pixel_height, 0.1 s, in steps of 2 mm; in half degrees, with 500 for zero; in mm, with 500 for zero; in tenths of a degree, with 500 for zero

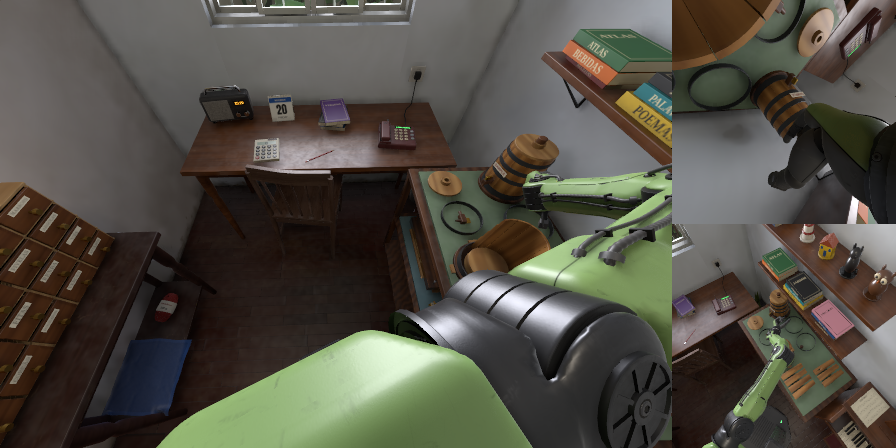R 666 518 472, 98 8 18, -19 56 80, 34, tips 15 13 124, 15 81 125, 6 43 74, -10 40 66. Base. Camera 1588, 0 84 54, 100 0 0

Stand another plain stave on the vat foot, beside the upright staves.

R559184535500500500499t500500500i500500500m500500499r500500500 B447502453
